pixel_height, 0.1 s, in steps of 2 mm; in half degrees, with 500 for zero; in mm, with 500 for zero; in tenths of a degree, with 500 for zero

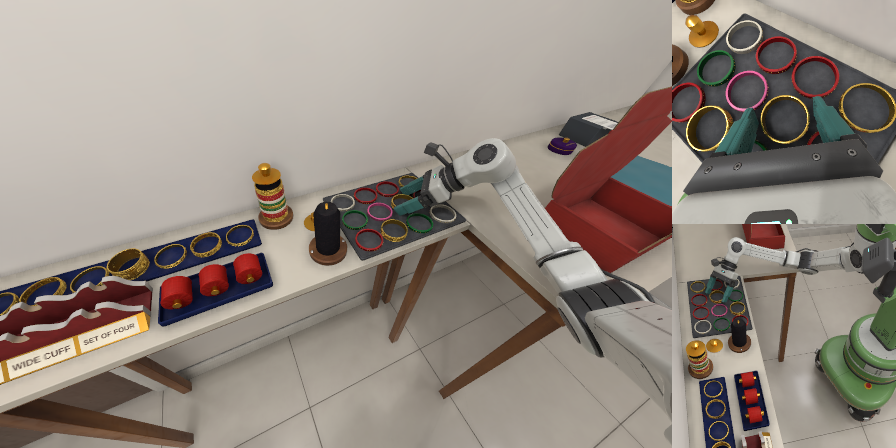R 188 448 529, -66 71 25, 35 0 94, 78. Base. Camera 1372, 0 72 70, 100 0 0

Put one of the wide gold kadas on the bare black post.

R403199462500500500485 B500500500
